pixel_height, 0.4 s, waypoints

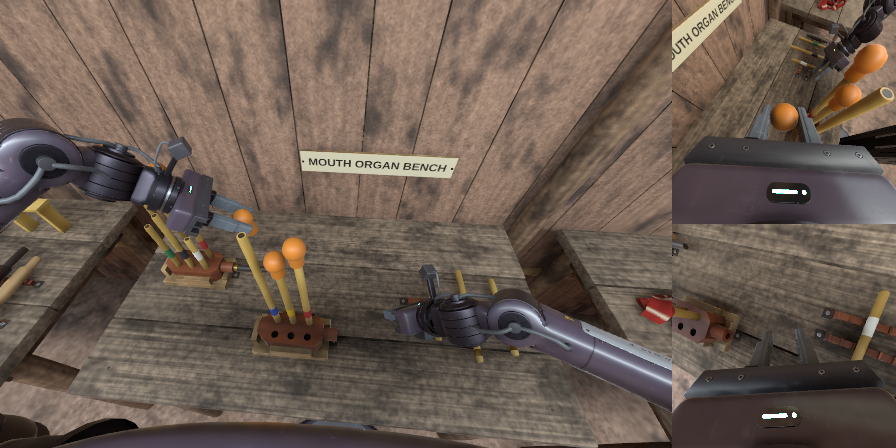R 144 622 256, -34 84 42, 92 20 35, 33. L -175 383 339, 75 65 14, 22 -4 -97, 35. Base. Camera 733, 0 76 65, 100 0 0

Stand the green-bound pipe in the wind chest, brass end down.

R445303094454517483500 L207206461505535489465 B500500500
